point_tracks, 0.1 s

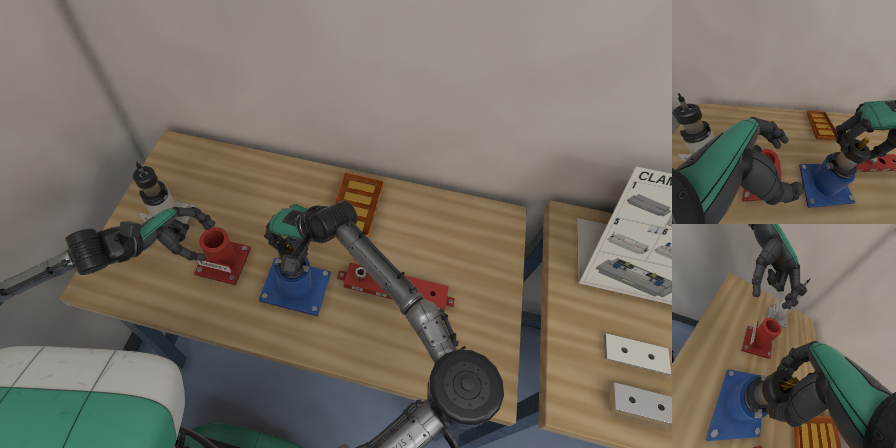R -101 51 962, -2 52 86, -81 -51 29, 43, tips 16 14 125, 24 72 125, 7 73 125, -10 43 56, -22 42 51. L -276 33 942, 70 40 59, -5 85 -52, 62, tips 15 -9 124, 24 -85 125, 6 -85 125, -10 -40 66, -21 -40 60. Base. Camera 1046, 1 -53 -85
0: (282.8, 217.4, 0.859)
1: (299.2, 255.1, 0.953)
2: (276.0, 239.5, 0.971)
3: (0.016, 0.014, 0.125)
4: (0.024, 0.072, 0.125)
5: (0.007, 0.073, 0.125)
6: (-0.010, 0.043, 0.056)
7: (-0.022, 0.042, 0.051)
10: (147.4, 214.7, 0.872)
11: (198.0, 256.2, 0.921)
12: (206.0, 222.0, 0.964)
13: (0.015, -0.009, 0.124)
14: (0.024, -0.085, 0.125)
15: (0.006, -0.085, 0.125)
16: (-0.010, -0.040, 0.066)
17: (-0.021, -0.040, 0.060)
base: (0.000, 0.000, 0.000)

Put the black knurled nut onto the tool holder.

0: (283.5, 215.6, 0.857)
1: (293.6, 254.0, 0.950)
2: (282.6, 236.9, 0.970)
3: (0.017, 0.033, 0.121)
4: (0.022, 0.062, 0.123)
5: (0.007, 0.062, 0.122)
6: (-0.010, 0.043, 0.055)
10: (147.7, 215.0, 0.873)
11: (198.1, 256.5, 0.922)
12: (206.2, 222.3, 0.964)
17: (-0.021, -0.040, 0.059)
